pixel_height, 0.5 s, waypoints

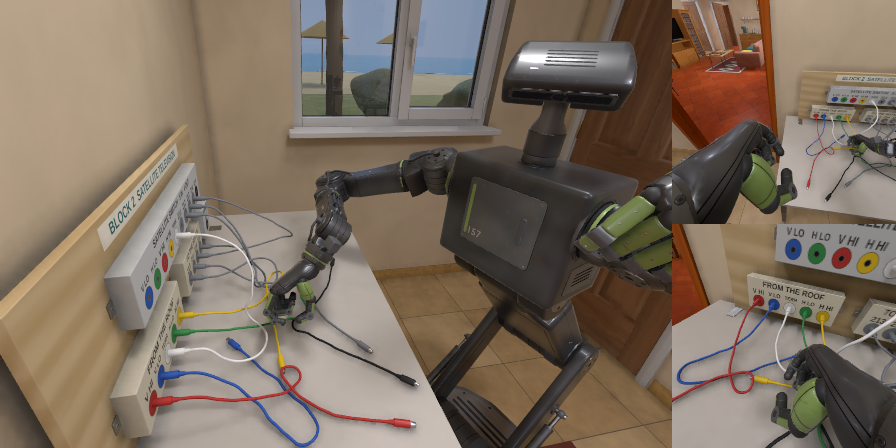R -79 514 539, 9 88 -46, -98 1 -17, 9, tips 17 30 107, 17 65 108, 6 43 74, -10 40 66, -21 39 60. L 259 164 296, -33 82 47, 82 0 57, 10, tips 17 -29 107, 18 -65 108, 6 -44 74, -10 -40 66, -21 -39 60. Base. Camera 574, 1 45 89, 100 -3 0

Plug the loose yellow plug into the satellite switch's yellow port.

R292350035498495500501t500500500i500500500m500500500r500501499l500500500 L586242410501500500499t500500500i500500500m500500500r500500499l500500500 B500500500
